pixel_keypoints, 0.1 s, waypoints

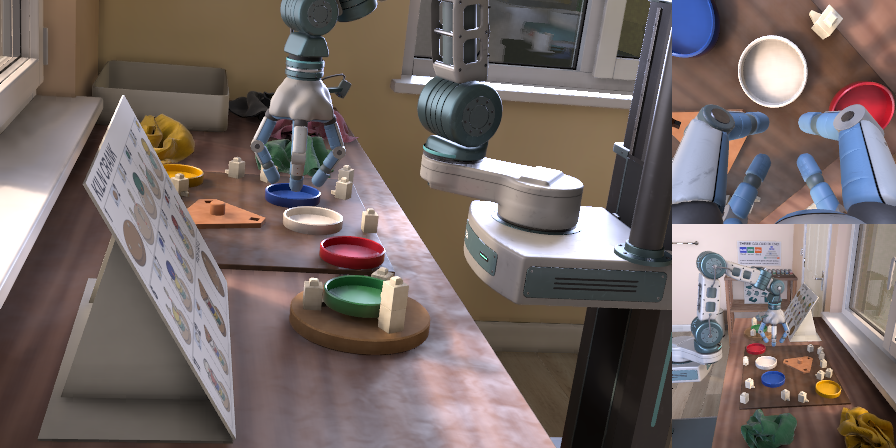R -64 -80 1517, -9 95 31, 4 31 -95, 51, tips 0 -35 158, 35 0 157, 0 35 158, -35 0 158. Camera 509, 9 -95 -31

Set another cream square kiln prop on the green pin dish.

R450306546448403543442417548t500500500i500500500m500500500r500500500
